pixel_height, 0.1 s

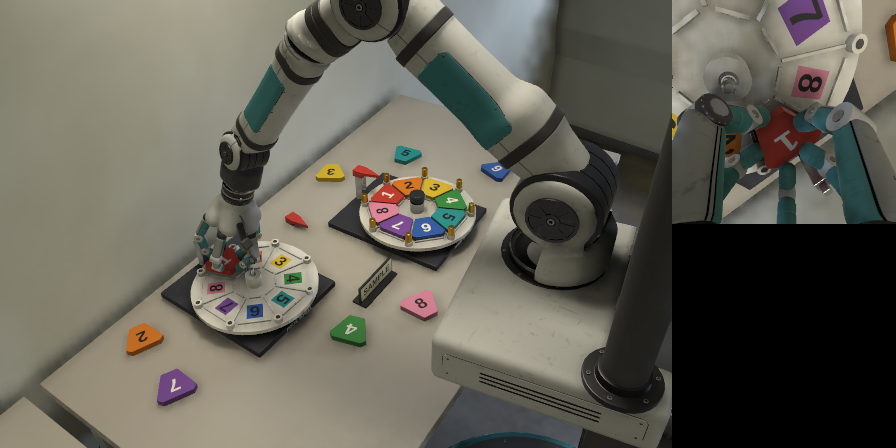R -277 843 947, -30 95 -3, -78 -22 59, 46, tips 0 -34 145, 27 -8 145, 14 19 142, -18 31 146, -28 -8 145. Base. Camera 912, -5 63 77, 100 7 0

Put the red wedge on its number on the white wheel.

R227257065500501501486t500505498i488503494m500500500r505487495l512502495 B500500500
